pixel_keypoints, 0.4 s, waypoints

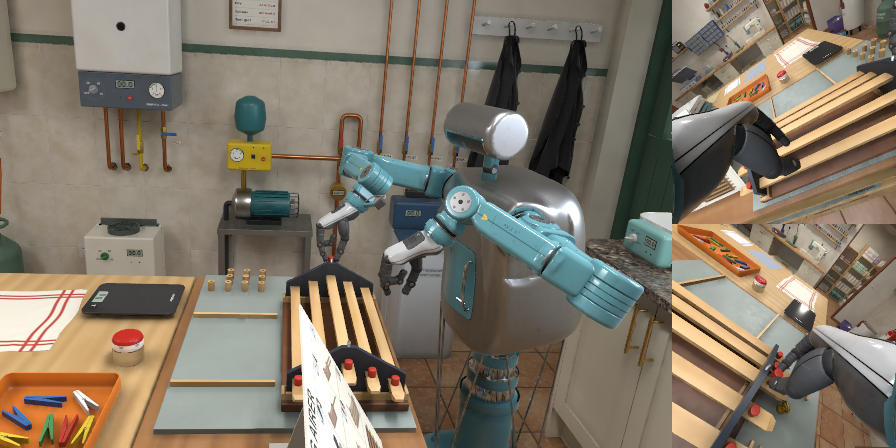R -12 81 1400, -4 99 14, -99 -3 -10, 3, tips 15 34 124, 16 61 126, 7 43 70. L 124 132 1134, -10 88 47, 97 -2 24, 12, tips 15 -28 125, 15 -66 126, 7 -44 74. Base. Camera 1516, 6 -95 -31

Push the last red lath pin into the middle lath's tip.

R496476499497547500491546500t500502500i500499500m500500500 L568519499568595500551596499t500500500i500499500m500500500 B500500500
